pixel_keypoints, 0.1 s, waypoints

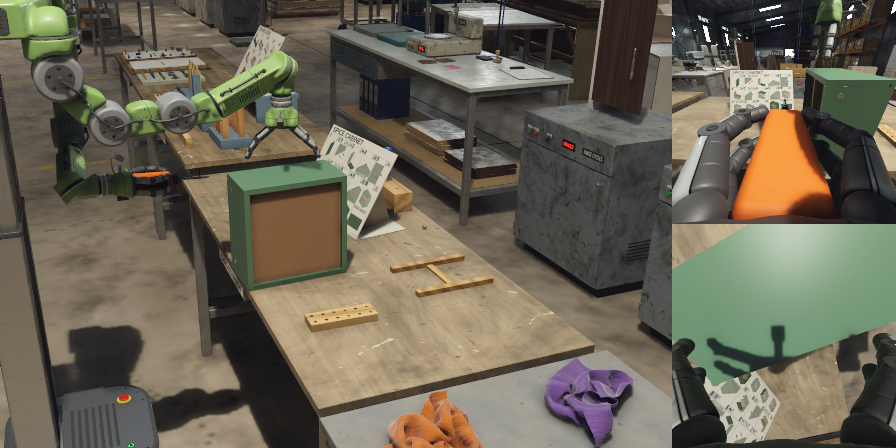R -150 -189 2148, 0 92 39, -100 1 -4, 126, tips 18 -98 130, 18 98 132, -18 96 132, -18 -98 132. L -489 -126 2163, 91 -11 40, 41 37 -83, 34, tips 18 26 146, 18 -24 146, -18 -25 146, -18 26 146. Base. Camera 988, 0 -92 -39

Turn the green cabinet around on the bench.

R445339498472401495422400502t500501500i500501499m500501499r500500500 L286438500330436503327429497t500469486i501542479m501543477r501456475 B500499500
